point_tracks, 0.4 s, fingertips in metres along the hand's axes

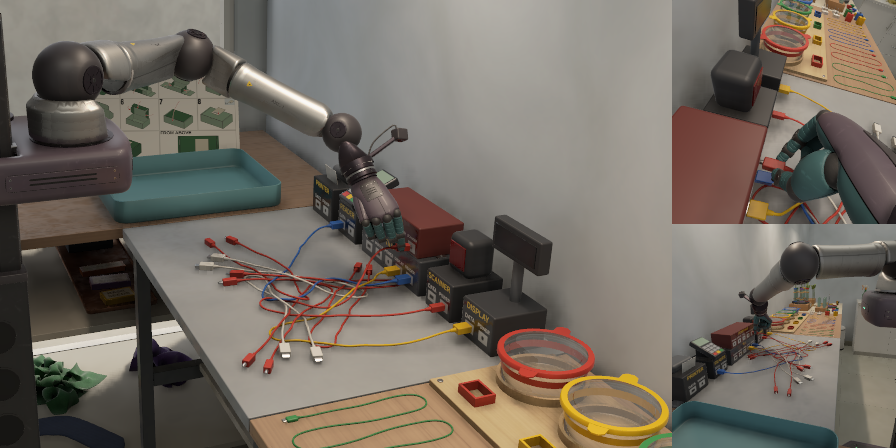R 119 37 1862, 31 83 47, 26 40 -88, 0, tips 14 37 124, 16 59 125, 6 45 64, -10 43 57, -22 42 52. Base. Camera 799, 4 -93 -36
0: (378.9, 189.0, 1.806)
1: (395.6, 240.0, 1.871)
2: (398.9, 244.4, 1.853)
3 thumb: (0.014, 0.037, 0.124)
4 index: (0.016, 0.059, 0.125)
5 middle: (0.006, 0.045, 0.064)
6 ring: (-0.010, 0.043, 0.057)
7 little: (-0.022, 0.042, 0.052)
base: (0.000, 0.000, 0.000)

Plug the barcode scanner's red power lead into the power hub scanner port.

0: (380.9, 190.9, 1.806)
1: (398.9, 240.1, 1.874)
2: (402.7, 244.5, 1.856)
3 thumb: (0.021, 0.071, 0.107)
4 index: (0.023, 0.024, 0.105)
5 middle: (0.007, 0.045, 0.062)
6 ring: (-0.010, 0.044, 0.056)
7 little: (-0.022, 0.042, 0.051)
